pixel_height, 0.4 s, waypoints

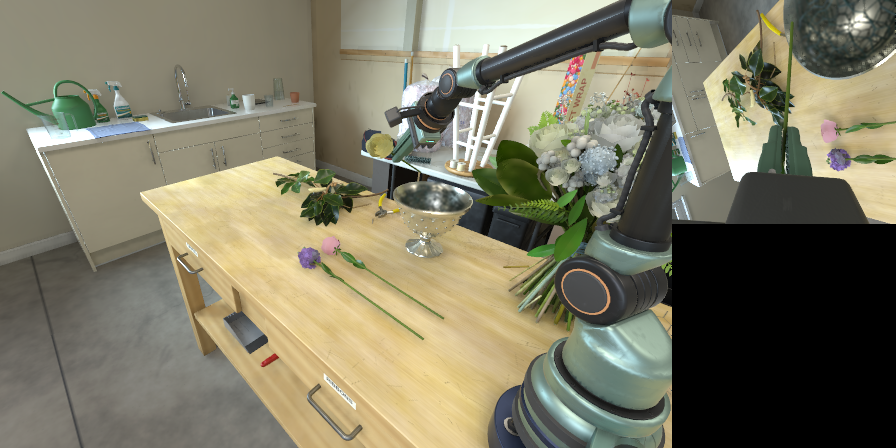R 138 227 715, -25 71 66, 15 70 -70, 4. Camera 532, 0 49 87, 100 0 0

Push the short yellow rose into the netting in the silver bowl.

R411129348493549539501
